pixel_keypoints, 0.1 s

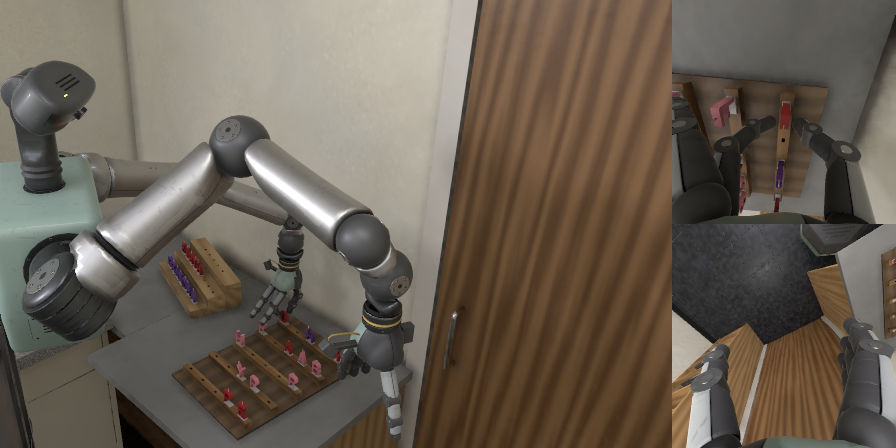R 60 280 1020, -5 89 45, -40 -44 81, 126, tips 0 -75 145, 23 74 147, 0 74 147, -23 74 147. L -151 255 1850, -11 90 42, 72 -22 66, 18, tips 0 19 145, 23 -102 130, 0 -17 147, -23 -101 131. Base. Camera 2006, 5 -89 -45

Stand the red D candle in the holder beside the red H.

R542666500 L451576501454624502442631499t500499500i500498499m500500500r500497497 B500500500
